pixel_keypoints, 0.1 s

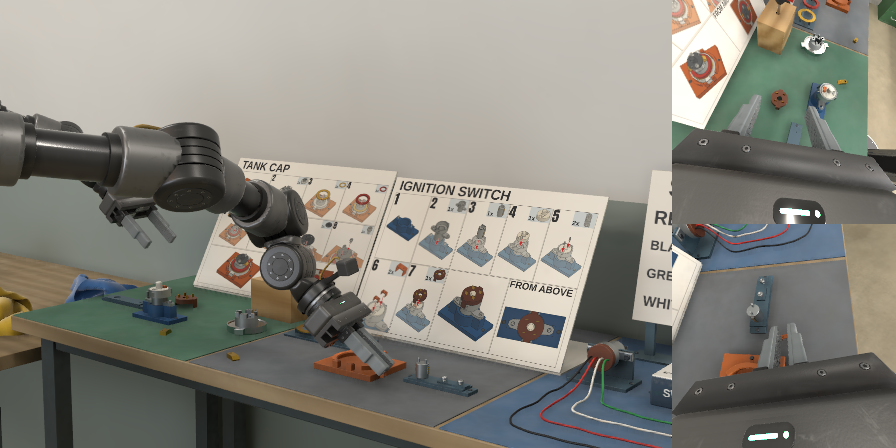R 69 210 1571, 68 69 -24, -44 14 -89, 11. L -354 28 2080, 64 70 -30, -53 13 -84, 62. Base. Camera 491, 1 -99 -16

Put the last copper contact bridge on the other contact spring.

R476597505534678506528683512 L287457500 B500500500
